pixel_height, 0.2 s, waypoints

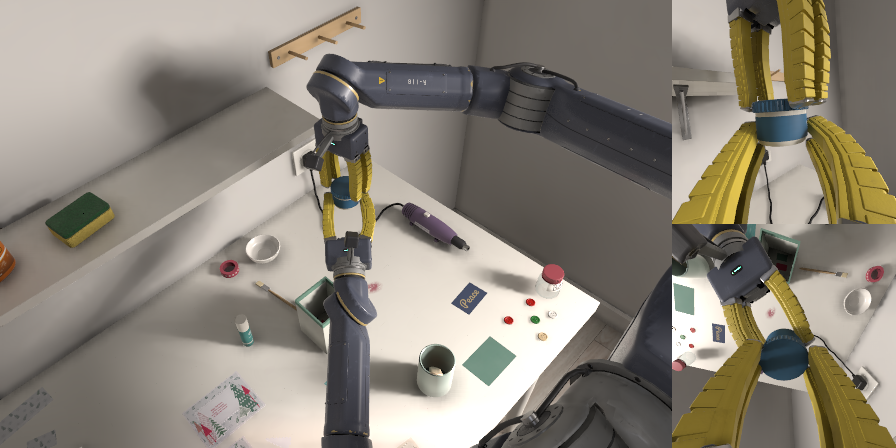R -28 744 792, 1 100 -1, -79 1 61, 52. L -27 785 800, 0 -33 94, 100 -1 0, 51. Camera 1068, -5 73 68, 100 6 0

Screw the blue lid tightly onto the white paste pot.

R345185323501517499491 L346197283499496501489
